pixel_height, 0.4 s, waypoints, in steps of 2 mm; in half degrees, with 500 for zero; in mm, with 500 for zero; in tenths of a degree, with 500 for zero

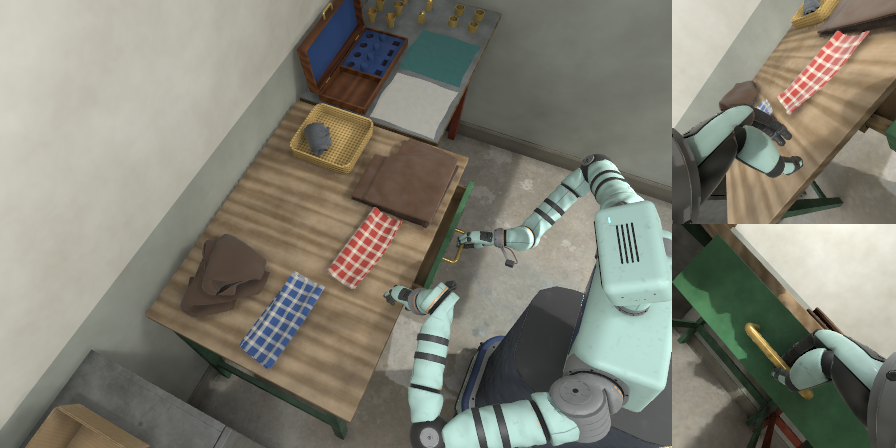R 341 1447 743, -55 83 11, -81 -56 17, 0, tips 14 37 102, 16 45 104, 6 39 103. L 112 1241 466, 0 100 0, 83 0 -56, 27, tips 13 -20 104, 18 -59 105, 4 -59 105. Base. Camera 2148, -4 86 50, 100 5 0

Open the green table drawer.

R492258351t503525485i501483491m498495497 L400303454500500500501t500500500i500500500m500500500
